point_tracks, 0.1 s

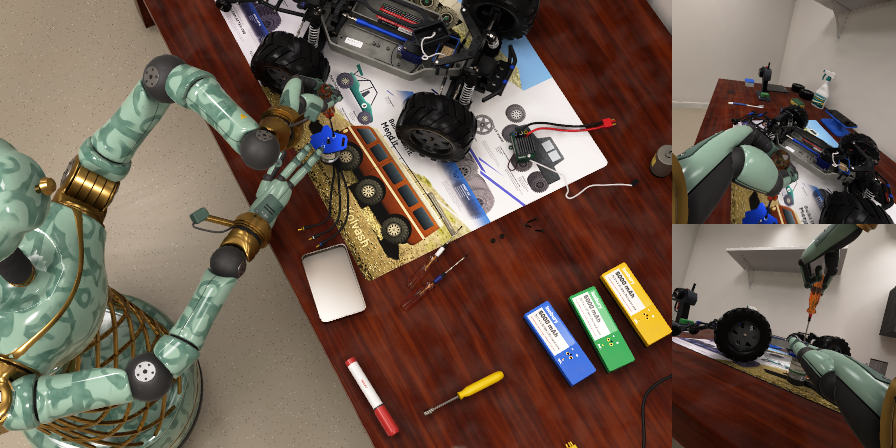R -99 -80 1821, 3 -43 90, 75 -59 -30, 25, tips 46 87 63, 22 120 81, 4 129 85. L -2 -196 1666, 79 -6 60, 42 77 -48, 0, tips 14 -35 103, 15 -41 104, 6 -39 51. Camera 2443, -2 -36 -93
0: (270.1, 205.2, 1.713)
1: (266.2, 183.3, 1.828)
2: (285.9, 167.2, 1.814)
3: (0.046, 0.087, 0.063)
4: (0.022, 0.120, 0.081)
5: (0.004, 0.129, 0.085)
10: (268.7, 93.4, 1.593)
11: (336.8, 99.1, 1.661)
12: (331.3, 89.7, 1.670)
13: (0.014, -0.035, 0.103)
14: (0.015, -0.041, 0.104)
15: (0.006, -0.039, 0.051)

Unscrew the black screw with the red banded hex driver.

0: (270.4, 205.1, 1.714)
1: (266.5, 183.0, 1.829)
2: (285.4, 167.5, 1.816)
5: (0.003, 0.125, 0.090)
10: (274.3, 100.4, 1.592)
11: (339.4, 98.6, 1.665)
12: (332.5, 89.9, 1.674)
13: (0.017, -0.066, 0.084)
14: (0.020, -0.017, 0.088)
15: (0.005, -0.038, 0.053)
